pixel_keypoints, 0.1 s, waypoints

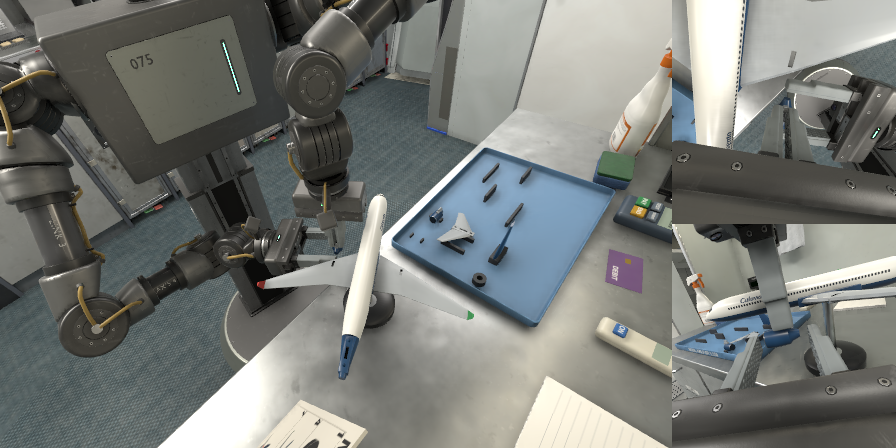R -3 44 647, 96 0 -29, -20 72 -66, 53. L 1 27 623, 11 69 72, -97 -8 22, 5. Base. Camera 574, -11 -69 -72

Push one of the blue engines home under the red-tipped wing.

R441529501500523479496543520 L491445499495520499505522501 B500500500
